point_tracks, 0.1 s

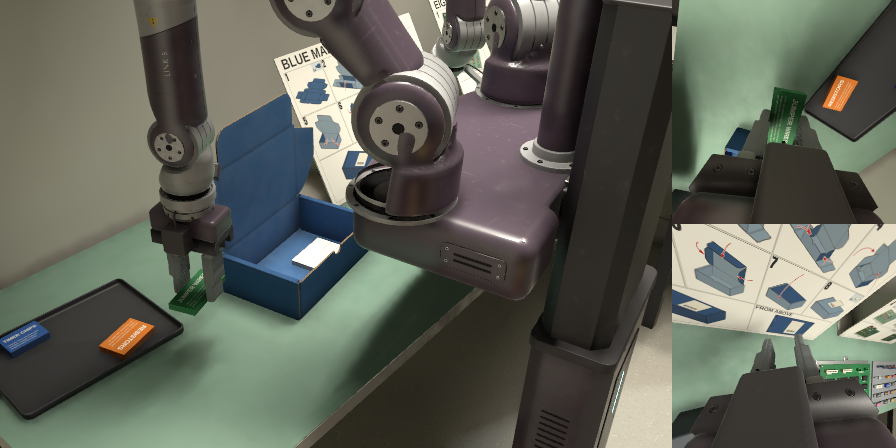R 177 -250 1434, -20 36 91, 35 -84 41, 30. L -188 84 980, -1 85 53, -94 -19 29, 39. Base. Camera 701, 0 -85 -52
0: (444.1, 64.0, 1.324)
1: (420.2, 107.6, 1.423)
2: (427.7, 88.2, 1.444)
10: (188.8, 208.5, 0.917)
11: (178.3, 279.7, 0.989)
12: (216.4, 289.2, 0.971)
base: (0.000, 0.000, 0.000)

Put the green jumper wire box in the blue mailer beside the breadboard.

0: (443.9, 64.0, 1.324)
1: (420.0, 107.6, 1.423)
2: (427.6, 88.2, 1.444)
10: (221.9, 192.3, 0.957)
11: (211.7, 261.7, 1.029)
12: (246.2, 270.9, 1.010)
